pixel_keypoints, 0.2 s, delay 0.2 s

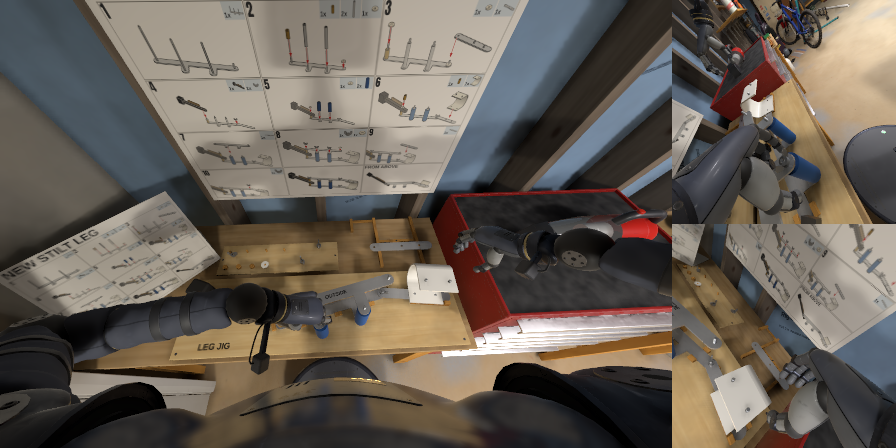R 347 90 587, -9 60 79, -46 -73 50, 48, tips 15 15 124, 21 78 126, 4 78 125, -12 79 122, -28 81 110. L -63 262 584, 0 59 81, -98 15 -11, 38, tips 15 -11 125, 16 -85 125, 7 -43 74, -10 -40 66, -21 -39 60. Base. Camera 777, 0 -59 -81

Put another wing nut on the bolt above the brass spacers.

R660510499639564502622536496i500500500m500499500l500500500 L472628501468650502485645500t500486500i499499501m500500500r500500499l500500500
